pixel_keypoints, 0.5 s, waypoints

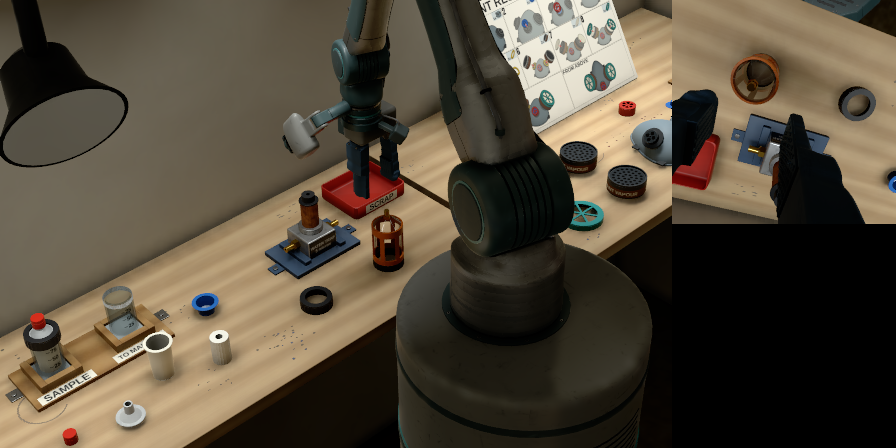R 48 -62 1919, 4 81 59, -75 41 -52, 52. Base. Camera 1279, -6 -80 -60

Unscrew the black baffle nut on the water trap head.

R496337518509428506477418532
